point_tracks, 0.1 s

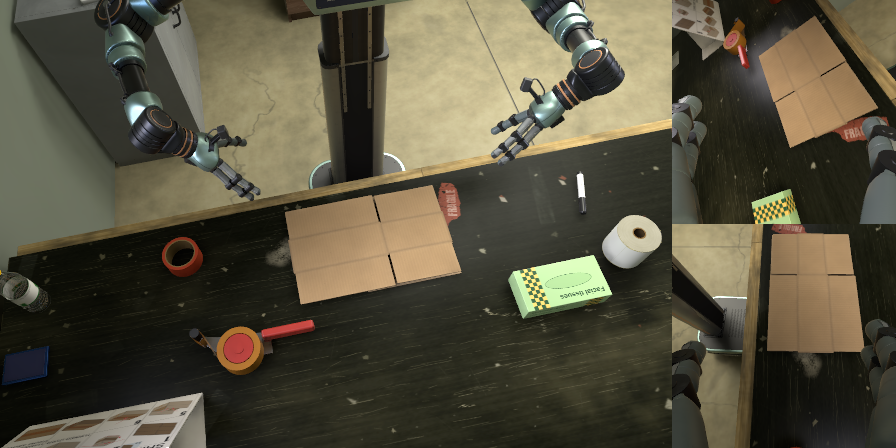R -205 -130 1202, 67 23 71, 24 84 -49, 126, tips 0 -75 146, 12 74 147, -12 74 147. L 358 -180 1160, -70 52 50, 20 -53 83, 126, tips 0 75 145, 12 -74 147, -12 -74 147. Base. Camera 1318, -5 -47 -88
0: (200.3, 148.8, 1.117)
1: (240.2, 141.6, 1.238)
2: (250.2, 191.9, 1.166)
3: (0.000, -0.075, 0.146)
4: (0.012, 0.074, 0.147)
5: (-0.012, 0.074, 0.147)
10: (546.9, 106.9, 1.100)
11: (496.1, 128.6, 1.220)
12: (500.1, 155.2, 1.099)
13: (0.000, 0.075, 0.145)
14: (0.012, -0.074, 0.147)
15: (-0.012, -0.074, 0.147)
base: (0.000, 0.000, 0.000)

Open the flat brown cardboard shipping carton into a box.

0: (200.5, 148.4, 1.117)
1: (240.4, 141.4, 1.238)
2: (250.4, 191.6, 1.166)
10: (546.8, 106.6, 1.100)
11: (496.0, 128.5, 1.220)
12: (500.0, 154.9, 1.099)
base: (0.005, -0.003, 0.032)
